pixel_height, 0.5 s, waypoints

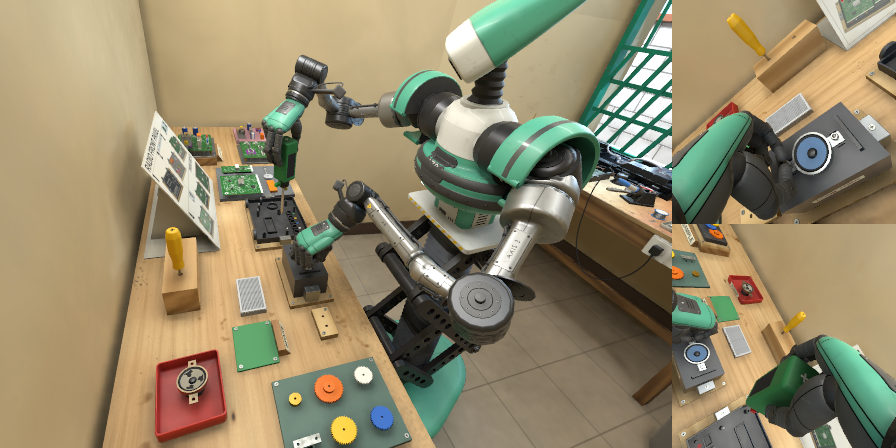R -90 346 792, 0 100 0, -58 0 -81, 36, tips 16 19 124, 23 70 125, 8 70 124, -10 43 56, -22 42 51. L -4 546 629, -1 100 0, 94 1 33, 0, tips 18 -35 107, 19 -54 108, 6 -44 68, -10 -41 61, -21 -40 55. Base. Camera 630, 7 55 83, 99 -12 0

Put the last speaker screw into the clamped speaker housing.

R283157286500500500485t504537487i499481494m498484494r500499500l500500500 L307266079500500500501t500497499i501502499m500500500r500500500l500500500 B500500500
